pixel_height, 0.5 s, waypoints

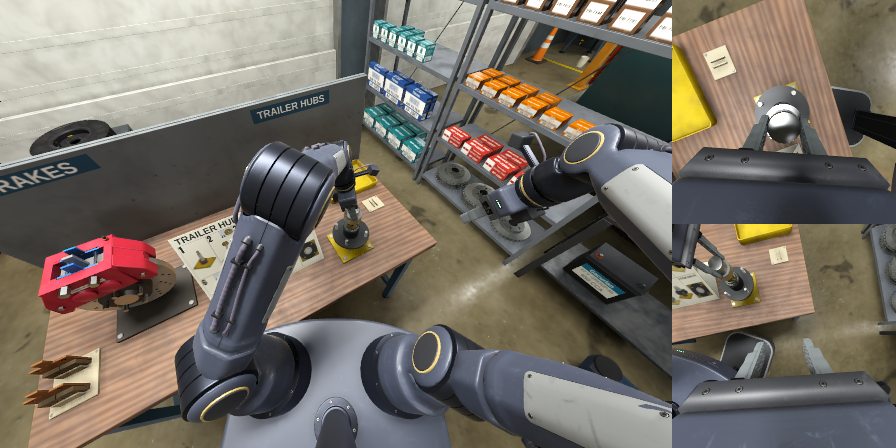R 316 394 305, -14 93 33, 93 0 38, 54. L 56 572 454, 26 96 1, 6 -1 -100, 43. Base. Head 0 55. Camera 778, 0 82 57, 100 0 0

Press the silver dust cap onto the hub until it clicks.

R477212384500500500500 L352212193501500499490 B500500500
